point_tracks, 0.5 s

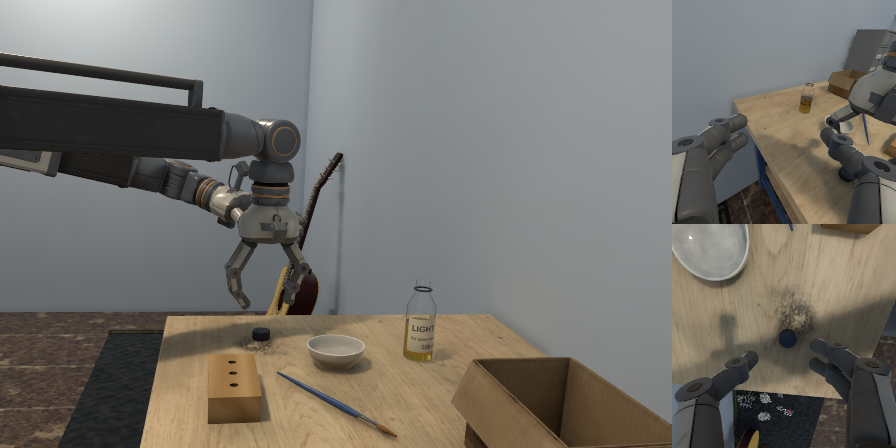R -110 113 985, -6 98 16, -93 0 -36, 55, tips 0 -37 145, 12 35 146, -12 35 146. L -91 9 1110, 86 38 -33, -40 12 -91, 80, tips 0 49 145, 12 -48 146, -12 -48 146. Camera 350, 6 -98 -17
0: (268.4, 220.0, 0.965)
1: (288.2, 294.1, 0.998)
2: (241.6, 296.2, 0.971)
3: (0.000, -0.037, 0.145)
4: (0.012, 0.035, 0.146)
5: (-0.012, 0.035, 0.146)
10: (229.0, 203.0, 1.150)
11: (269.5, 231.5, 1.065)
12: (296.4, 224.5, 1.156)
13: (0.000, 0.049, 0.145)
14: (0.012, -0.048, 0.146)
15: (-0.012, -0.048, 0.146)

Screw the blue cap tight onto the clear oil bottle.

0: (268.5, 221.7, 0.967)
1: (287.9, 295.5, 1.001)
2: (241.4, 297.7, 0.972)
4: (0.012, 0.036, 0.146)
5: (-0.012, 0.036, 0.146)
10: (228.6, 204.0, 1.150)
11: (269.3, 232.1, 1.064)
12: (296.3, 224.9, 1.155)
13: (0.000, 0.050, 0.145)
14: (0.012, -0.048, 0.147)
15: (-0.012, -0.048, 0.147)
